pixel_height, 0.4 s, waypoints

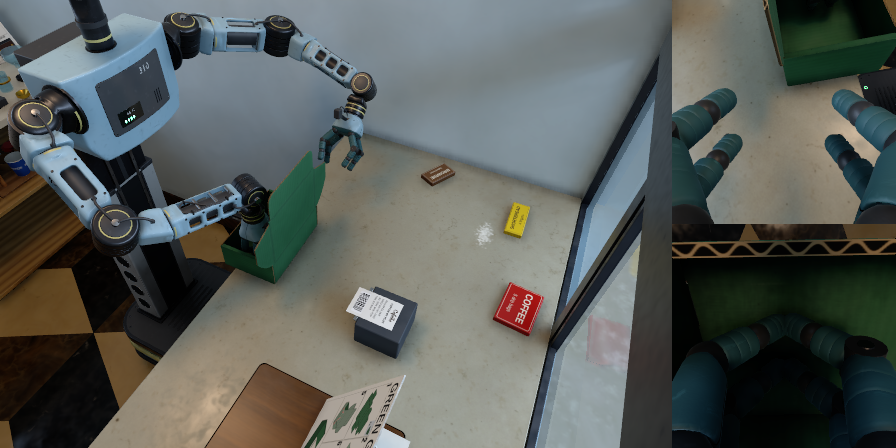R -204 1007 838, 1 100 0, 45 0 89, 0, tips 18 -4 130, 19 6 130, -19 5 130, -19 -5 130. L 2 869 1053, -35 65 -67, -82 13 55, 63, tips 18 40 131, 19 -39 131, -19 -40 131, -19 39 131. Base. Camera 1024, 0 73 68, 100 0 0

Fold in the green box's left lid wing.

R259253004500500501500t500512494i500481490m500481490r500519490 L351172161489481522501t500500500i500500500m500500500r500500500 B500500500
